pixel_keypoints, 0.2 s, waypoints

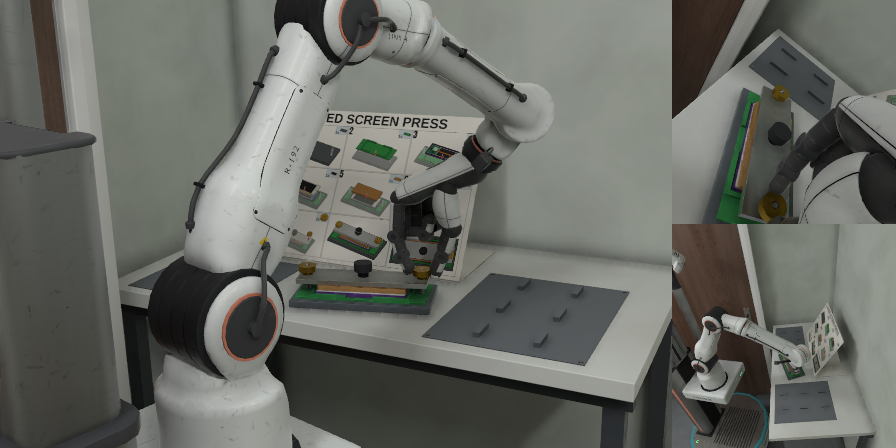R 139 64 1409, -2 95 30, -88 -16 44, 8, tips 14 45 177, 28 86 178, 9 63 98, -14 58 88, -31 57 79. Base. Camera 519, -3 -96 -27

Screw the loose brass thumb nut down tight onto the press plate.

R588451500590559501578556498t512513496i497487496m500500500r500500500l500500500
